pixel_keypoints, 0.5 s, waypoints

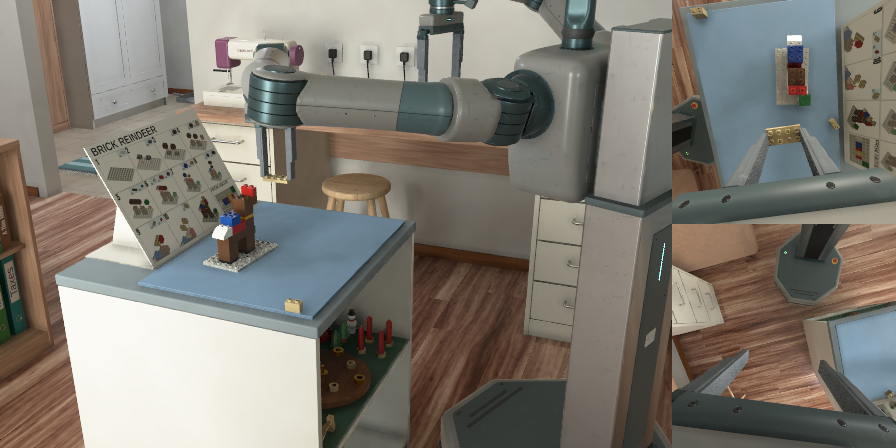R 275 -387 1964, 2 93 36, -72 26 -64, 128. L -135 -119 1720, 2 93 37, -93 -12 35, 56. Camera 685, -2 -93 -36

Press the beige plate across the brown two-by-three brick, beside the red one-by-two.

R603212500 L404347448395423451419428448
